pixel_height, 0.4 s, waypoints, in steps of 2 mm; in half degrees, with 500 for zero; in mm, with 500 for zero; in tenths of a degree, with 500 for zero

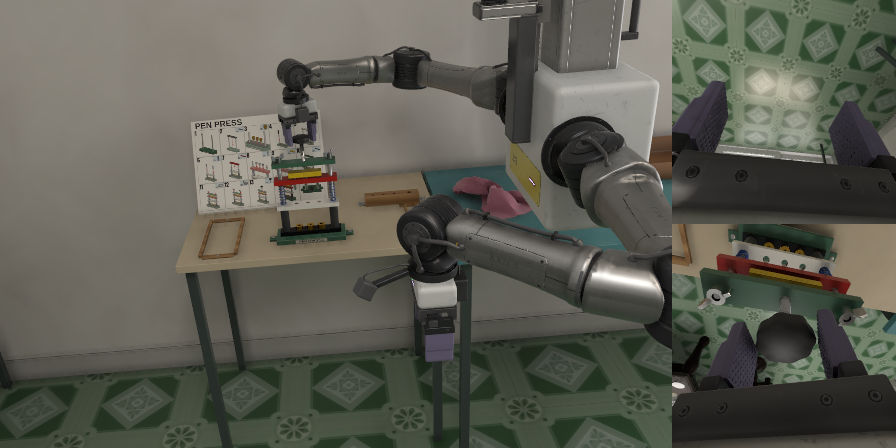R -142 565 1664, 0 100 0, 92 0 40, 56. L 98 579 783, 0 100 0, -2 0 100, 94. Base. Camera 1628, -4 45 89, 100 8 0

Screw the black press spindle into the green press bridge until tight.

R299137532500396500500 L432329525 B500500500
